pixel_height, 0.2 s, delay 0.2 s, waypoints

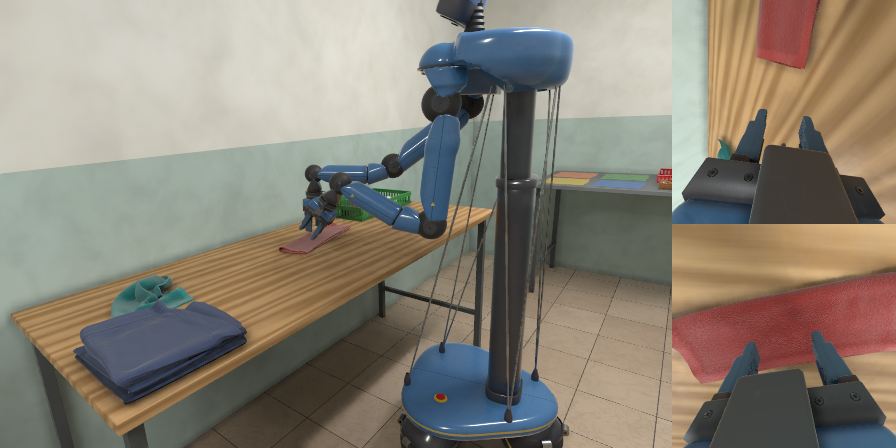R -116 443 1653, -7 100 5, 46 -1 89, 71. L -117 390 1388, -54 79 29, 70 61 -36, 45. Base. Camera 505, -1 26 97, 100 5 0

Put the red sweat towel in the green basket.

R314228050500500500500 L308230115501500501500 B500499500
